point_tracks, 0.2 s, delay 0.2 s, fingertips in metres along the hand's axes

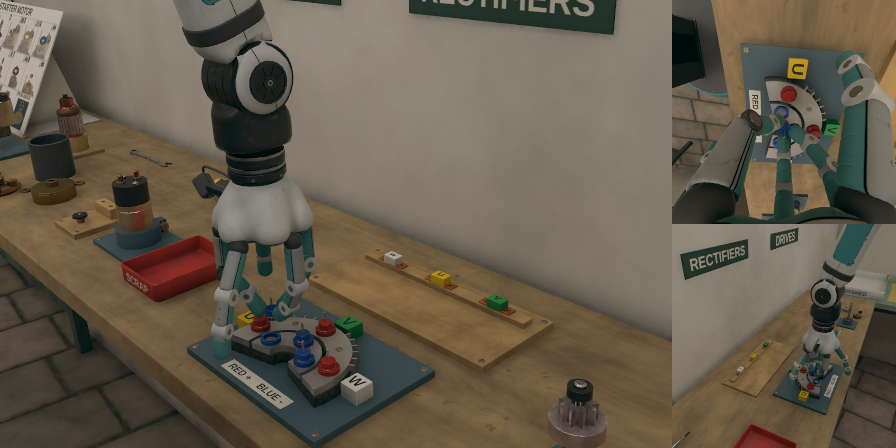R -71 88 844, 6 92 40, 99 1 -17, 11, tips 0 -13 146, 89 -29 145, 8 11 146, -8 11 146, -90 -29 145. Camera 1309, -5 -92 -40
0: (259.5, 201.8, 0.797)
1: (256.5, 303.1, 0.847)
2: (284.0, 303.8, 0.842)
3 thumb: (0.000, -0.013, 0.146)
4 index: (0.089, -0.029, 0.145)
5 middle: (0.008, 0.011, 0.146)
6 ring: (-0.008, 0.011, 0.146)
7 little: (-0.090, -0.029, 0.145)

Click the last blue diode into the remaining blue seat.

0: (256.9, 207.5, 0.799)
1: (258.7, 308.3, 0.848)
2: (276.4, 308.8, 0.844)
3 thumb: (0.000, -0.006, 0.142)
5 middle: (0.004, 0.006, 0.143)
6 ring: (-0.004, 0.006, 0.143)
7 little: (-0.089, -0.029, 0.145)
